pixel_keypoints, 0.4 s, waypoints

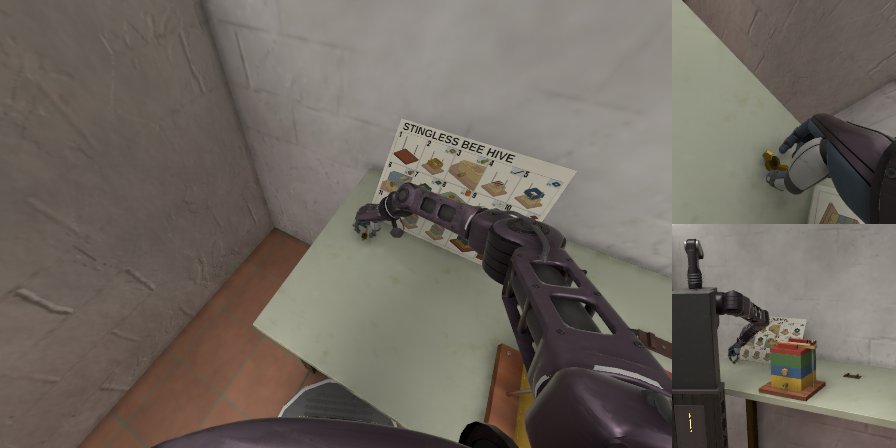R 85 25 759, 0 61 79, -91 -32 25, 16, tips 12 20 104, 13 59 106, 5 37 62, -8 34 56, -18 33 50. Base. Camera 643, 0 -60 -80

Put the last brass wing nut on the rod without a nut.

R531475510534518508520510511t501500501i500500500m501500500r500500499l500500500 B500500500
